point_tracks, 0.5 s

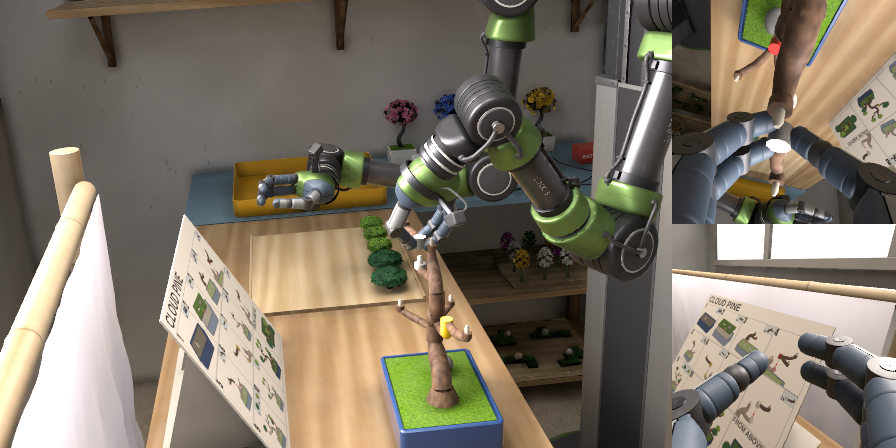R -117 -46 1503, -65 22 -72, -75 -36 56, 22, tips 0 -20 146, 12 19 146, -12 19 146. L 121 22 1206, -4 68 73, -93 24 -27, 7, tips 0 12 144, 12 -11 146, -12 -13 146. Base. Camera 734, -6 -94 -34
0: (315.2, 185.3, 1.590)
1: (279.4, 201.9, 1.491)
2: (263.1, 193.9, 1.515)
3: (0.000, -0.020, 0.146)
4: (0.012, 0.019, 0.146)
5: (-0.012, 0.019, 0.146)
10: (427.6, 179.3, 1.119)
11: (409.5, 240.5, 1.203)
12: (426.1, 236.1, 1.210)
13: (0.000, 0.012, 0.144)
14: (0.012, -0.011, 0.146)
15: (-0.012, -0.013, 0.146)
base: (0.000, 0.000, 0.000)

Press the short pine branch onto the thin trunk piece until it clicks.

0: (315.1, 185.3, 1.590)
1: (279.3, 201.9, 1.491)
2: (263.1, 193.9, 1.515)
10: (425.0, 192.5, 1.127)
11: (411.6, 253.3, 1.211)
12: (423.8, 249.6, 1.216)
13: (0.000, -0.007, 0.135)
14: (0.012, 0.006, 0.138)
15: (-0.012, 0.006, 0.138)
